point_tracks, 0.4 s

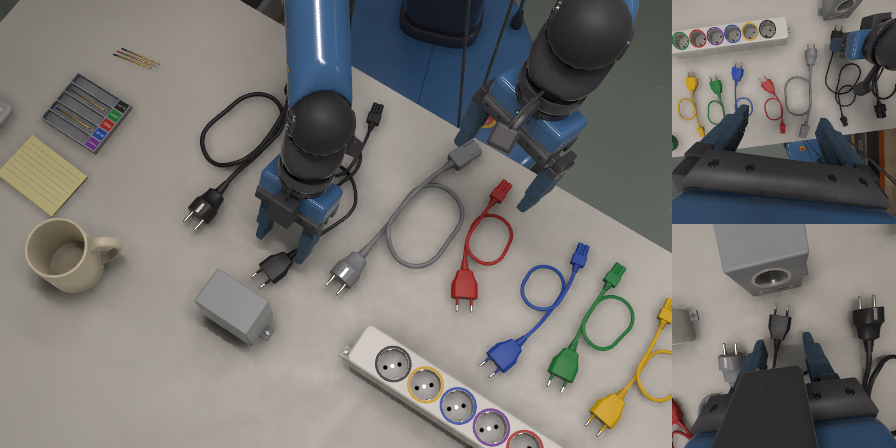R -68 21 1170, -23 61 76, -83 -53 17, 52. L 184 -66 993, -22 51 83, -63 -72 28, 94. Camera 1962, 0 -30 -95
0: (301.9, 180.2, 1.079)
1: (306.1, 252.8, 1.164)
2: (261.8, 224.1, 1.176)
10: (541.9, 98.0, 0.893)
11: (463.8, 129.9, 1.009)
12: (532.9, 201.1, 0.977)

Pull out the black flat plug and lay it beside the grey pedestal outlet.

0: (323.6, 127.5, 1.032)
1: (330.9, 224.6, 1.098)
2: (257.7, 178.1, 1.117)
10: (542.1, 97.1, 0.893)
11: (464.0, 129.3, 1.009)
12: (533.0, 200.4, 0.977)
